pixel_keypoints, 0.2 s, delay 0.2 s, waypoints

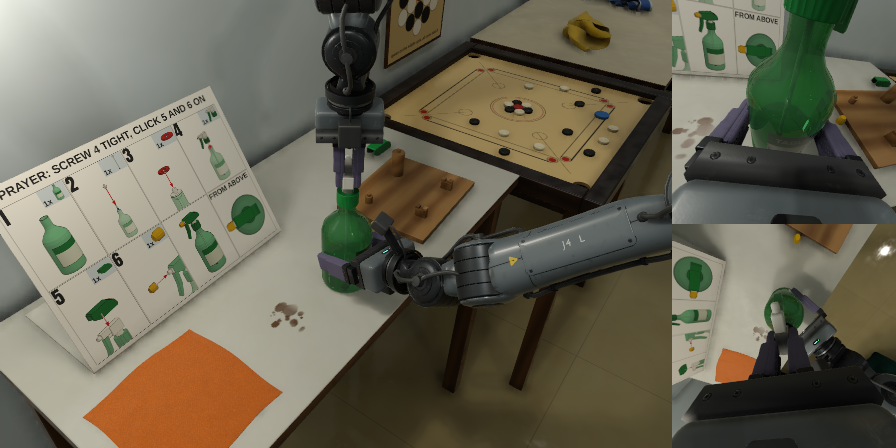R 19 -73 862, -1 77 64, 100 1 0, 16. L 18 44 959, -61 -19 77, 76 -41 50, 84. Base. Camera 705, 0 -78 -63

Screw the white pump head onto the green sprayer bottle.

R513323500506429499518429498 L558560501529517500486555501 B500500500
